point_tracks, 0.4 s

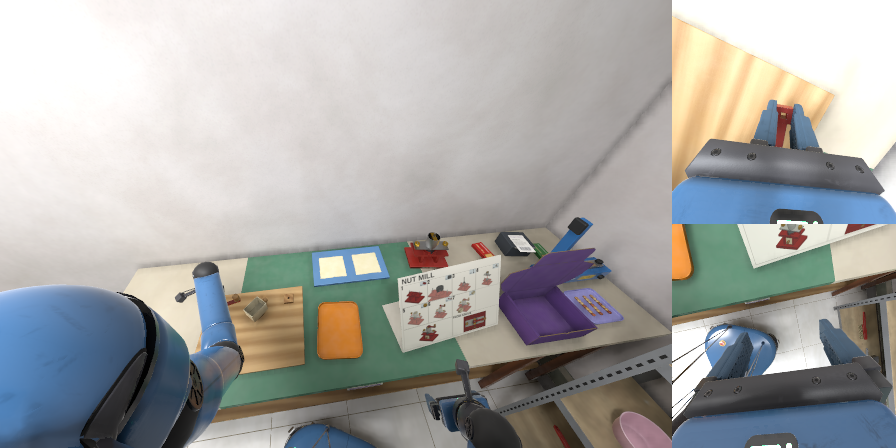R 294 452 581, 13 41 90, 98 -18 -6, 94. L -485 328 886, -24 74 63, -37 -67 64, 22. Base. Camera 1764, 0 -74 -67
0: (467.0, 413.9, 0.473)
1: (426.4, 400.5, 0.584)
2: (470.8, 394.5, 0.577)
10: (208.8, 289.1, 0.811)
11: (212.4, 301.1, 0.900)
12: (212.5, 310.7, 0.873)
base: (0.000, 0.000, 0.000)

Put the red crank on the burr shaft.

0: (467.4, 414.3, 0.472)
1: (426.7, 400.8, 0.584)
2: (471.1, 394.7, 0.577)
10: (212.1, 285.1, 0.749)
11: (218.5, 293.5, 0.849)
12: (219.3, 298.6, 0.839)
